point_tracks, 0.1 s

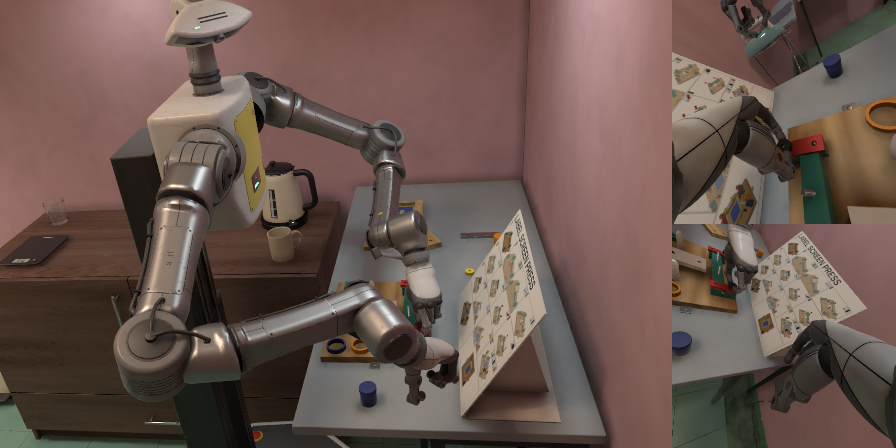R 170 303 1070, 11 89 45, 76 -37 54, 17, tips 16 27 122, 17 75 123, 7 47 80, -11 43 71. L 203 241 1389, 12 88 46, -21 -43 88, 8, tips 17 -35 122, 19 -69 123, 7 -48 68, -11 -46 60. Base. Camera 922, -11 -89 -45
0: (426.3, 337.3, 1.016)
1: (422.0, 395.8, 1.060)
2: (435.7, 385.1, 1.080)
3: (0.016, 0.027, 0.122)
4: (0.017, 0.075, 0.123)
5: (0.007, 0.047, 0.080)
6: (-0.011, 0.043, 0.071)
10: (418.5, 282.9, 1.333)
11: (419.2, 321.9, 1.401)
12: (423.3, 328.8, 1.377)
13: (0.017, -0.035, 0.122)
14: (0.019, -0.069, 0.123)
15: (0.007, -0.048, 0.068)
16: (-0.011, -0.046, 0.060)
base: (0.000, 0.000, 0.000)

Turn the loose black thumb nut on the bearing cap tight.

0: (426.4, 337.5, 1.016)
1: (422.0, 395.9, 1.060)
2: (435.7, 385.3, 1.080)
3: (0.016, 0.028, 0.122)
10: (420.0, 282.2, 1.334)
11: (422.1, 322.5, 1.397)
12: (422.1, 327.7, 1.379)
13: (0.018, -0.048, 0.117)
14: (0.021, -0.055, 0.117)
15: (0.007, -0.049, 0.068)
16: (-0.012, -0.047, 0.060)
